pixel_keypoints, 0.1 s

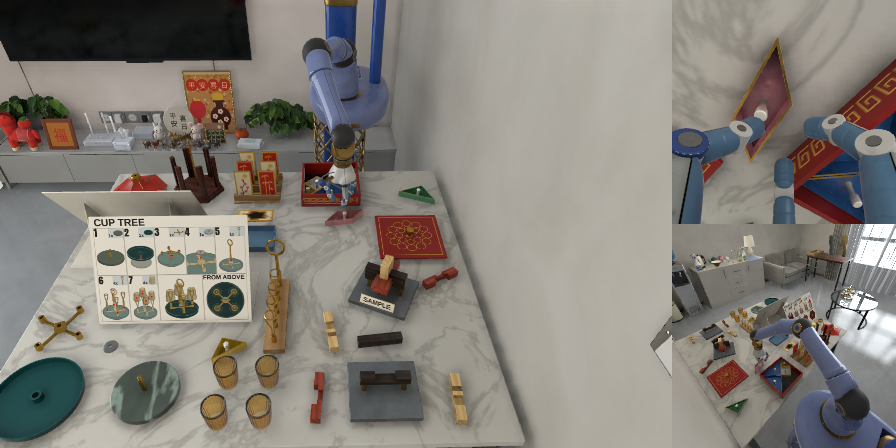R 20 -86 1576, -1 74 67, -22 -66 72, 38, tips 0 -27 146, 23 14 146, -23 14 146. Base. Camera 1027, 0 -77 -64

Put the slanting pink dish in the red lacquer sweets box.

R508427495509479492506461498t500501500i500500500m500500500 B500500500
